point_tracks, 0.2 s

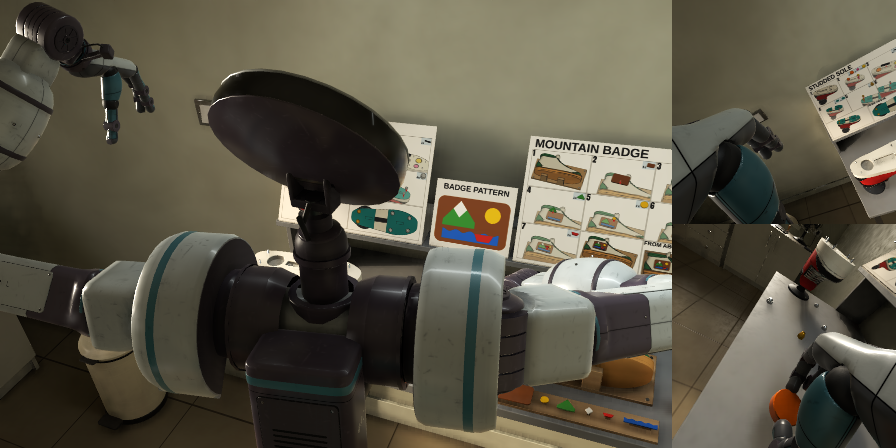R 310 308 1594, 11 82 56, -83 -24 50, 21, tips 24 29 133, 25 86 135, 9 54 79. L -420 -213 1353, 10 82 56, -24 56 -79, 119, tips 21 14 152, 30 -130 154, 6 -130 154. Base. Camera 1216, -10 -82 -56
0: (464.5, 314.3, 1.527)
1: (472.2, 354.4, 1.584)
2: (456.4, 348.6, 1.605)
3: (0.024, 0.029, 0.133)
4: (0.025, 0.086, 0.135)
5: (0.009, 0.054, 0.079)
10: (111.4, 62.0, 1.286)
11: (111.2, 134.1, 1.298)
12: (144.5, 104.2, 1.408)
13: (0.021, 0.014, 0.152)
14: (0.030, -0.130, 0.154)
15: (0.006, -0.130, 0.154)
base: (0.000, 0.000, 0.000)

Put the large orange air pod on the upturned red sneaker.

0: (446.8, 298.1, 1.514)
1: (452.9, 338.0, 1.574)
2: (442.7, 334.7, 1.587)
3: (0.024, 0.034, 0.132)
4: (0.026, 0.081, 0.133)
5: (0.009, 0.055, 0.079)
10: (111.2, 62.1, 1.287)
11: (111.0, 134.2, 1.298)
12: (144.3, 104.2, 1.408)
